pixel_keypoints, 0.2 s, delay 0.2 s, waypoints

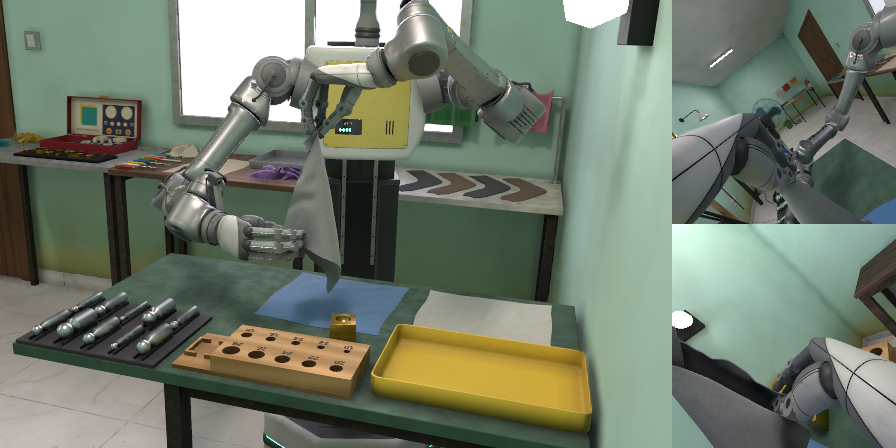R -70 24 1161, 99 9 8, 5 28 -96, 4, tips 16 38 134, 25 59 136, 7 58 136, -11 57 132. L -32 -172 1153, -41 82 40, 83 52 -20, 0, tips 17 -41 135, 25 -50 134, 7 -53 137, -11 -52 132. Base. Camera 1303, 2 -96 -28

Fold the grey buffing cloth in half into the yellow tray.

R392509499460515497460520501t501504501i500494499m500494500r500494500 L509261500485358500476350500t502486495i499505498m499505497 B500500500
